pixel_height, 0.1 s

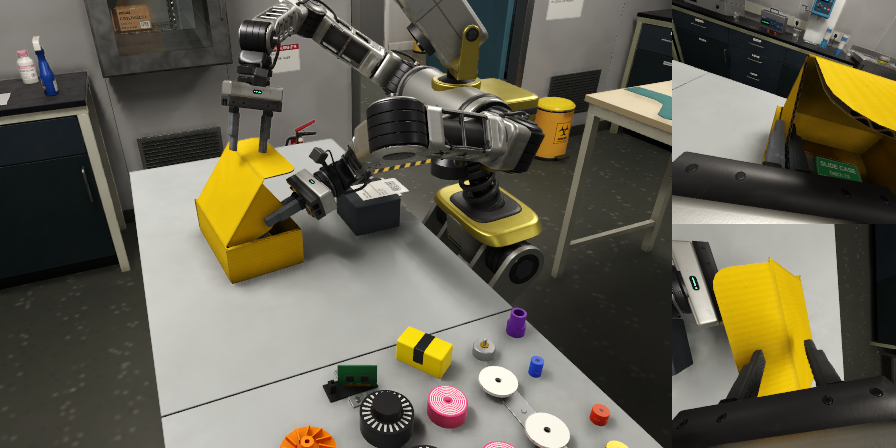R -186 399 991, -14 94 -32, -85 -28 -44, 52. L -141 508 884, -83 31 -47, -50 -3 87, 2. Base. Camera 623, -1 51 86, 100 2 0

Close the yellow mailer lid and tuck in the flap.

R250154203500500503495 L269217116501499499498 B500500500
